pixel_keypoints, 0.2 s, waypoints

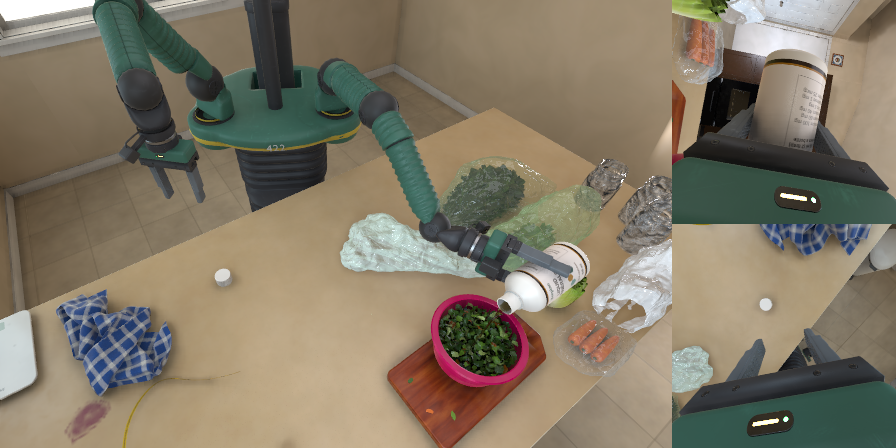R -354 -70 859, -1 66 75, -98 -14 11, 68. L 441 119 748, 82 43 -39, -3 -64 -77, 84. Base. Camera 875, 0 -66 -75

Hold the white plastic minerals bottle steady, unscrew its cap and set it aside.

R331392500 L657544501724566509704603496 B500500500
